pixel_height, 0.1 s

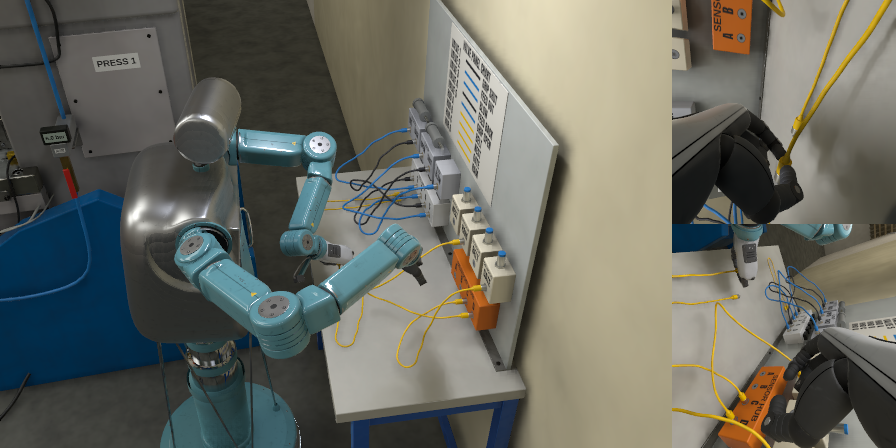R 169 979 1086, 49 87 7, -15 0 99, 12, tips 17 28 106, 18 66 107, 6 43 74. L -18 1196 1377, -1 79 61, -100 0 -1, 2, tips 18 -34 106, 18 -59 108, 7 -44 63. Base. Camera 1245, -1 61 79, 100 2 0

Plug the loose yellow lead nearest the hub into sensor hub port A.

R420273265500500500501t500500500i500500500m499500500 L344256066500500500498t501493496i501508496m500499499 B500500500
